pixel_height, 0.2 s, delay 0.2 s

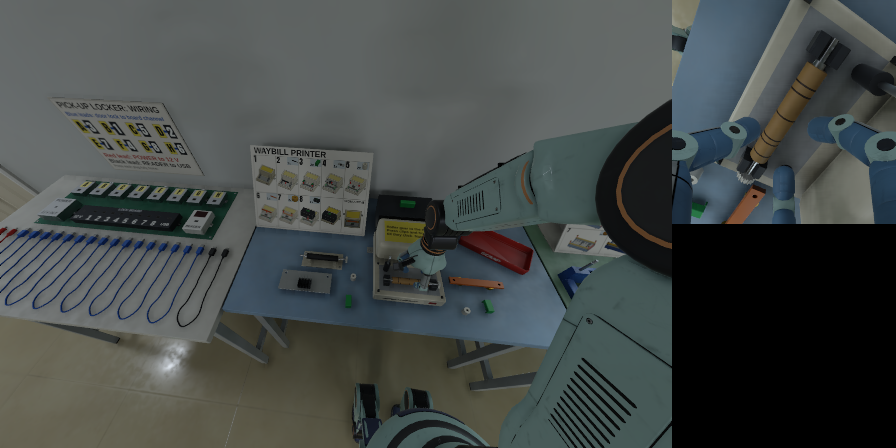R 230 593 292, 1 100 0, 10 0 99, 42, tips 0 -29 146, 25 15 147, -25 15 146. Base. Camera 692, 0 78 63, 100 0 0

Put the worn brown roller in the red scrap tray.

R410278062500500501501t500500500i501500500m499500500 B500500500
